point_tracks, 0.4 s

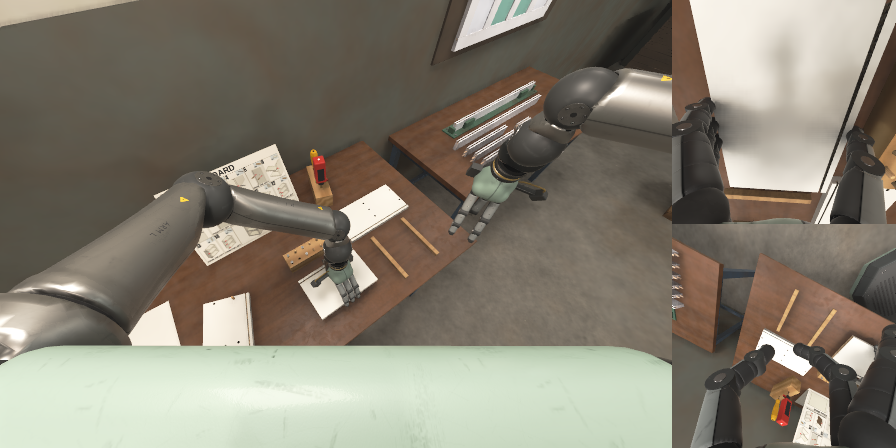R 345 -59 620, 8 32 95, -43 87 -25, 21, tips 0 -20 145, 23 102 129, 0 18 147, -23 102 129. L 7 190 833, 2 55 84, -57 -68 46, 126, tips 0 82 142, 23 -81 143, 0 -81 143, -23 -80 143. Base. Head 0 57. Camera 856, 0 -54 -84
0: (497.1, 176.1, 0.507)
1: (473.4, 193.0, 0.625)
2: (468.8, 206.5, 0.615)
3: (0.000, -0.020, 0.145)
4: (0.023, 0.102, 0.129)
5: (0.000, 0.018, 0.147)
6: (-0.023, 0.102, 0.129)
10: (336.8, 264.6, 0.732)
11: (325.3, 262.8, 0.866)
12: (350.1, 296.5, 0.799)
13: (0.000, 0.082, 0.142)
14: (0.023, -0.081, 0.143)
15: (0.000, -0.081, 0.143)
16: (-0.023, -0.080, 0.143)
base: (0.000, 0.000, 0.000)
head: (0.001, 1.000)

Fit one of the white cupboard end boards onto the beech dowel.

0: (497.1, 176.1, 0.507)
1: (473.4, 192.8, 0.626)
2: (468.7, 206.5, 0.615)
4: (0.023, 0.103, 0.129)
5: (0.000, 0.019, 0.147)
6: (-0.023, 0.103, 0.129)
10: (337.0, 263.8, 0.729)
11: (325.4, 262.1, 0.863)
12: (350.2, 295.9, 0.796)
13: (0.000, 0.032, 0.150)
14: (0.023, -0.050, 0.152)
15: (0.000, -0.057, 0.150)
16: (-0.023, -0.050, 0.152)
